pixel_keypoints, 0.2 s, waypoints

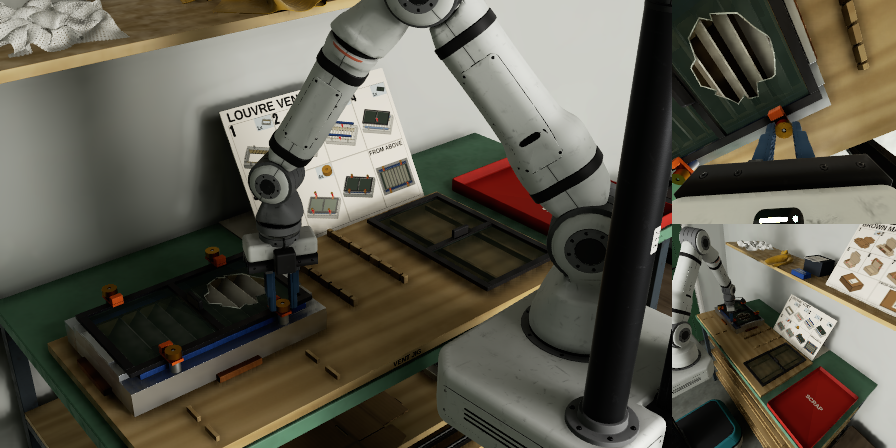R -87 124 1418, 1 88 48, 96 -14 23, 23. Camera 886, -1 -88 -48

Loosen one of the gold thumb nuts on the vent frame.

R443516500440614501452610499
